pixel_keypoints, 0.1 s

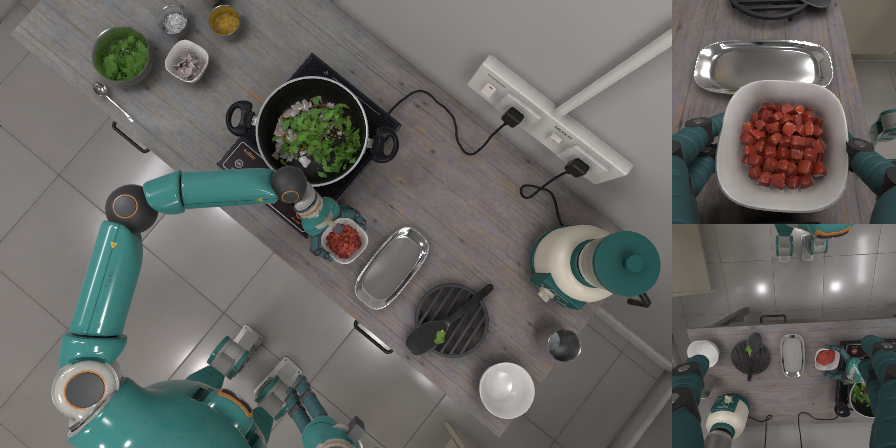R 0 282 693, 0 8 100, -77 -63 5, 126, tips 0 -75 146, 12 74 147, -12 74 147. L 18 38 1127, 47 49 73, -68 73 -6, 81, tips 0 50 145, 12 -50 147, -12 -47 147. Camera 1213, 0 -8 -100

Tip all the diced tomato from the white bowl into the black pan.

R499842500 L481482493494543494519502493t500474498i500532496m500526497
